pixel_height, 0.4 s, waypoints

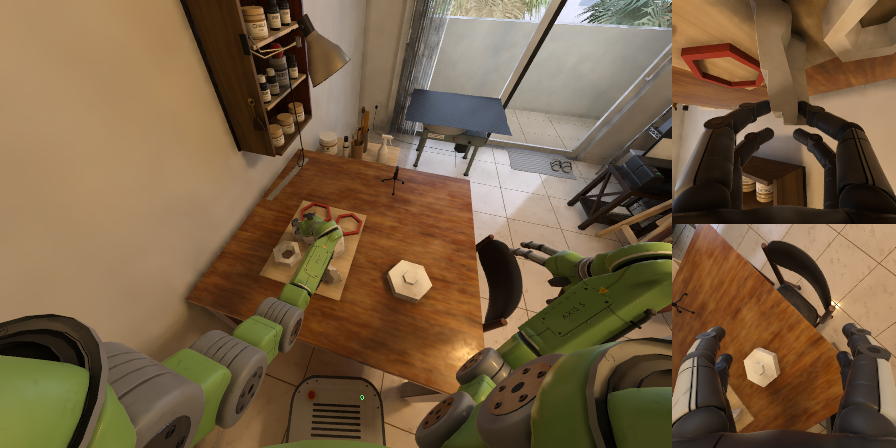R 531 539 270, 17 88 44, 45 33 -83, 126, tips 18 -74 147, 18 74 147, -18 74 147, -18 -74 147. L -142 727 598, -46 57 68, -84 -4 -54, 24, tips 19 20 147, 18 -20 147, -18 -20 147, -18 19 147. Base. Camera 865, 0 78 63, 100 0 0

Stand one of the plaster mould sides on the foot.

R537272327500500500500i500500500m500500500 L302221138500500500501t501500500i500500499m500508500r500492500 B500500500
